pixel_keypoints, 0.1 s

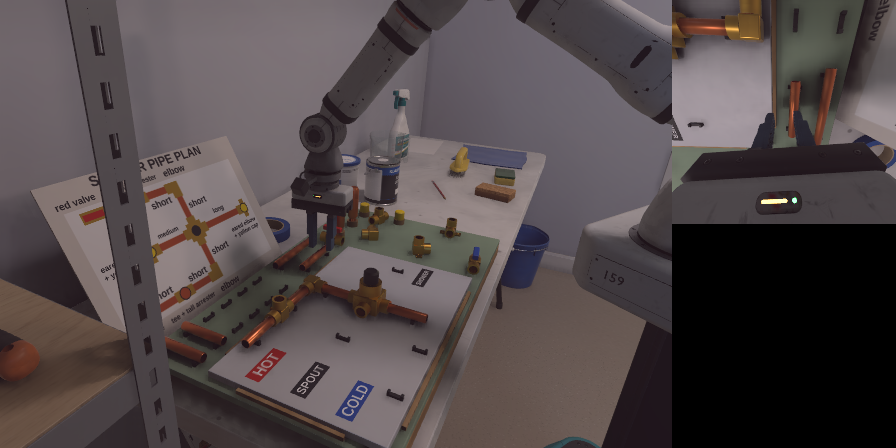R -29 37 943, -3 92 40, -94 -17 31, 26. Base. Camera 509, 3 -91 -40

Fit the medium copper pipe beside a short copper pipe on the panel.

R481446517490532515470525519 B500500500
